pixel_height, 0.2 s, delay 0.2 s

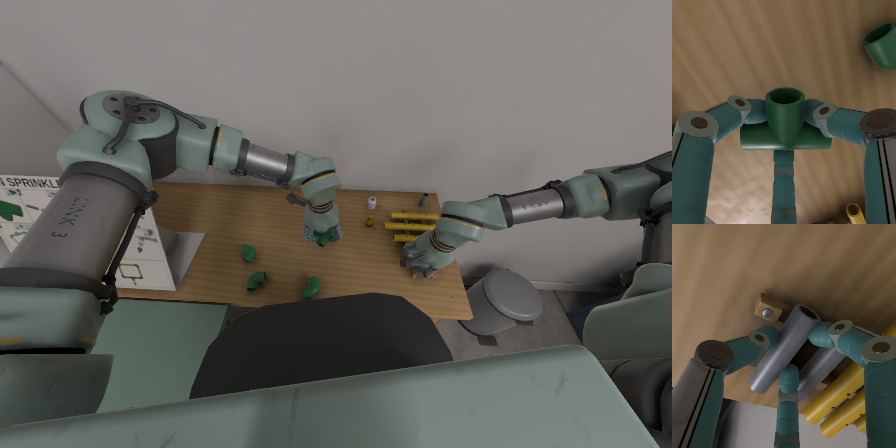R 238 568 291, 1 99 13, 6 -13 99, 32, tips 0 -13 150, 22 18 147, -23 18 147. L -39 539 373, -2 99 11, -4 -11 99, 29, tips 0 22 145, 18 -10 146, -22 -13 146. Base. Head -7 53. Camera 599, 0 80 60, 100 0 0

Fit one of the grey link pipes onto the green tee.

R420261030501500500485t500521490i500493499m500493499 L319233061502542506485t500469481i461519468m542524465 B500500500 E500500
